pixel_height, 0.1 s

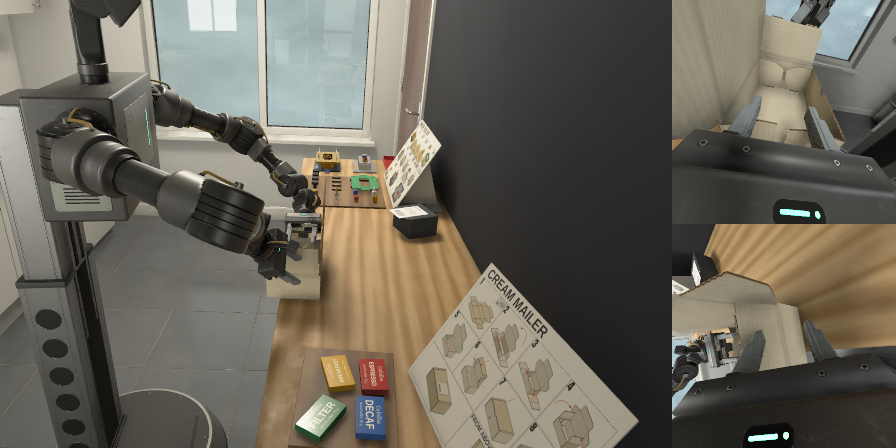R -76 626 1103, 52 70 49, 1 58 -82, 55. L -79 668 1340, -3 19 -98, -100 3 4, 61. Base. Camera 746, 2 41 91, 100 -4 0

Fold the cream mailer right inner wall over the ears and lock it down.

R296268118500500500501 L299245063502500501503 B500500500
